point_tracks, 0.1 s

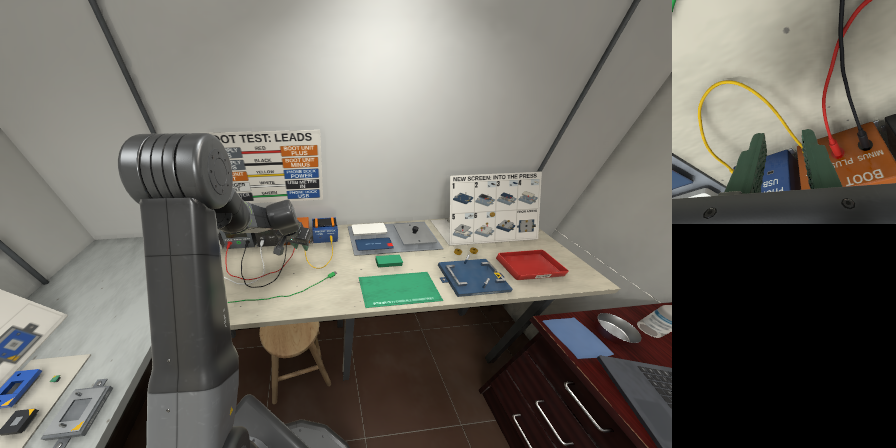R -134 86 858, 11 51 85, -96 -16 22, 32. Base. Camera 666, 0 -80 -60
0: (291.4, 230.2, 0.756)
1: (306.3, 246.6, 0.853)
2: (293.9, 244.1, 0.864)
base: (0.000, 0.000, 0.000)

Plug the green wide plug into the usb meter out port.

0: (299.0, 236.4, 0.733)
1: (314.5, 253.4, 0.826)
2: (302.3, 249.6, 0.842)
